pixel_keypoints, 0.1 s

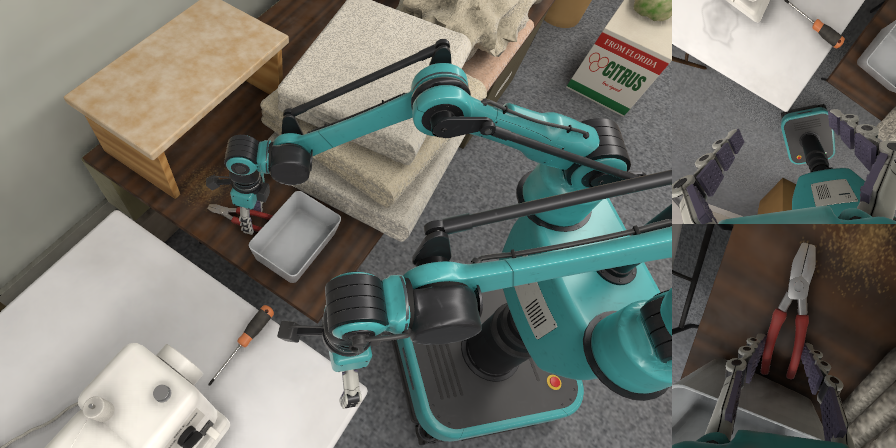R -210 -16 1205, -7 49 87, 27 -83 49, 53. L 5 222 775, -7 49 87, -18 -86 48, 116. Camera 1791, 7 -49 -87

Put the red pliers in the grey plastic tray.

R409435471409492475419461472 L509670500495642500510766500
